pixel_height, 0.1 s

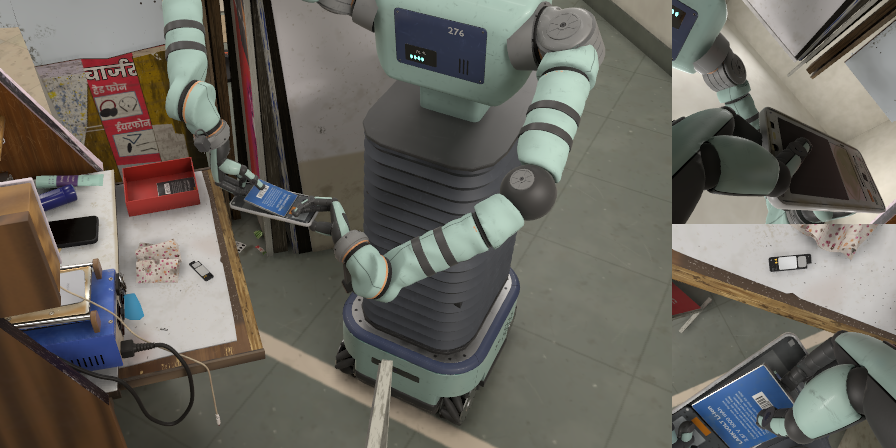R -156 871 1065, 85 50 -18, -48 87 15, 5, tips 13 28 105, 13 53 105, 6 37 56. L -80 883 1023, -96 -9 26, -27 37 -89, 0, tips 37 -50 93, 17 -32 101, 4 -25 95. Camera 1034, -1 67 74, 100 1 0

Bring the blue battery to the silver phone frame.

R256188162500499509503t500499500i500502499m500500504 L295207151500500500500t486474478i497524480m500500500
